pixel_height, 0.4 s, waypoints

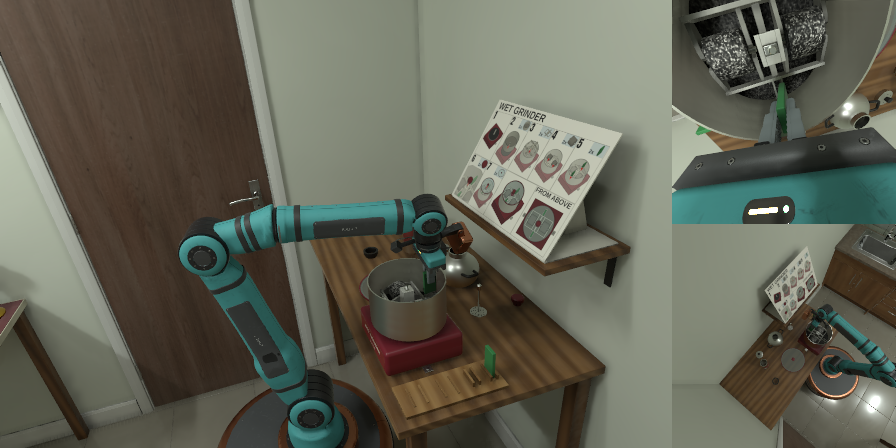R 175 711 1026, 4 97 22, -24 -21 95, 9. Camera 926, -5 45 89, 99 12 0

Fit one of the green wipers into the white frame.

R429280208499500500491
